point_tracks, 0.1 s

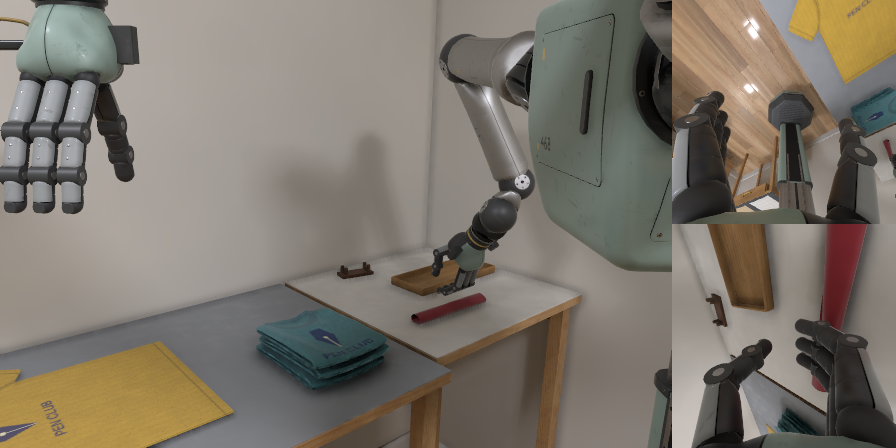R 257 132 1310, -38 65 66, 49 75 -45, 27, tips 0 -23 145, 23 21 146, 0 21 147, -23 21 146. L -226 -42 497, 0 97 24, 5 -24 97, 126, tips 0 76 145, 23 -74 147, 0 -74 147, -23 -74 147. Base. Camera 521, 0 -97 -24
0: (468.6, 247.1, 1.230)
1: (436.2, 270.3, 1.320)
2: (447.4, 285.7, 1.299)
3: (0.000, -0.023, 0.145)
4: (0.023, 0.021, 0.146)
5: (0.000, 0.021, 0.147)
6: (-0.023, 0.021, 0.146)
10: (73.3, 39.1, 0.468)
11: (122.3, 165.9, 0.568)
12: (42.5, 191.9, 0.426)
13: (0.000, 0.076, 0.145)
14: (0.023, -0.074, 0.147)
15: (0.000, -0.074, 0.147)
16: (-0.023, -0.074, 0.147)
base: (0.000, 0.000, 0.000)

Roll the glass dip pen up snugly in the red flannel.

0: (474.0, 255.6, 1.219)
1: (439.4, 275.4, 1.311)
2: (450.1, 291.8, 1.292)
3: (0.000, -0.024, 0.145)
4: (0.023, 0.021, 0.147)
10: (74.3, 38.8, 0.469)
11: (123.2, 165.6, 0.568)
12: (43.7, 191.4, 0.427)
